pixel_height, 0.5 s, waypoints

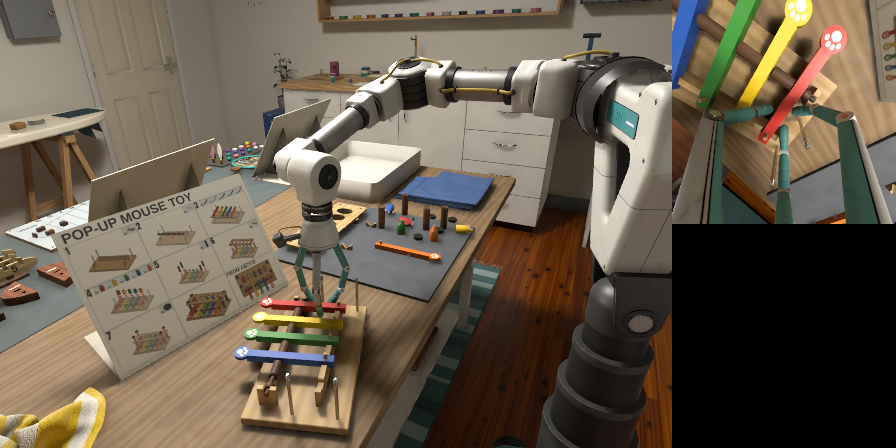R -54 559 766, -2 100 -4, 8 4 100, 31, tips 0 -26 200, 17 10 199, -17 10 199. Base. Camera 612, -2 44 90, 100 4 0

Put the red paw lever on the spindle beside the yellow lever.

R319279113500500500501t500504500i503501500m499501500 B500500500
